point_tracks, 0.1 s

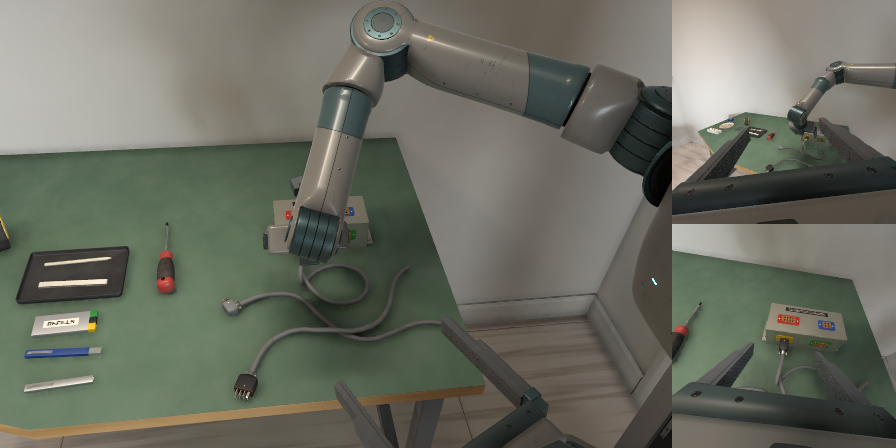R -64 31 1147, -12 6 99, 99 -6 12, 110. L 68 147 645, -52 -52 67, 84 -43 33, 128. Camera 886, 4 -74 -67
0: (305.6, 237.5, 1.028)
1: (266.3, 241.8, 1.139)
2: (335.1, 237.4, 1.155)
10: (476.5, 449.0, 0.564)
11: (454.1, 327.9, 0.669)
12: (340.8, 397.8, 0.621)

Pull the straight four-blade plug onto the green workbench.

0: (305.0, 240.2, 1.053)
1: (273.0, 243.7, 1.166)
2: (327.8, 240.2, 1.179)
10: (476.4, 449.4, 0.564)
11: (454.0, 328.2, 0.669)
12: (340.7, 398.0, 0.621)
